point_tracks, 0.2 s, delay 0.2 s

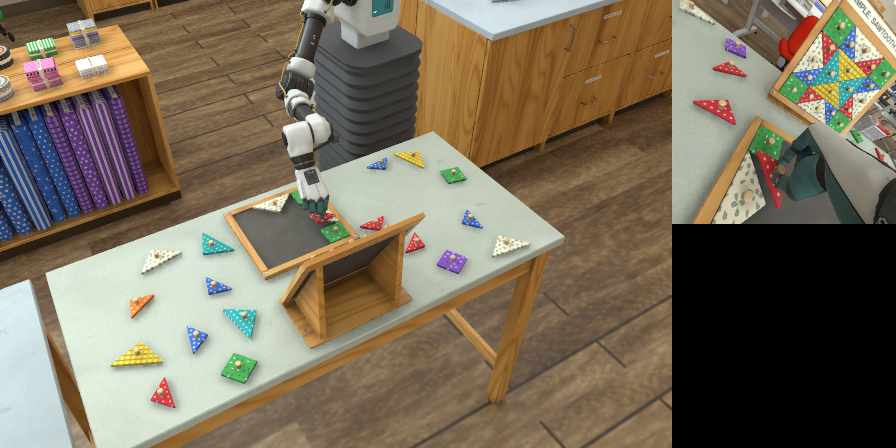R -46 -34 1692, 2 73 68, 40 62 -67, 2, tips 15 33 124, 16 57 126, 6 44 67, -10 41 60, -22 41 54. Base. Camera 1182, -2 -74 -68
0: (317.0, 177.7, 1.610)
1: (317.3, 208.6, 1.700)
2: (320.4, 213.4, 1.685)
3: (0.015, 0.033, 0.124)
4: (0.016, 0.057, 0.126)
5: (0.006, 0.044, 0.067)
6: (-0.010, 0.041, 0.060)
7: (-0.022, 0.041, 0.054)
base: (0.000, 0.000, 0.000)

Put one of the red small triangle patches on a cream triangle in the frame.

0: (316.6, 179.0, 1.611)
1: (316.9, 210.2, 1.700)
2: (319.6, 214.5, 1.686)
3: (0.015, 0.041, 0.123)
4: (0.017, 0.049, 0.124)
6: (-0.010, 0.042, 0.060)
7: (-0.021, 0.041, 0.054)
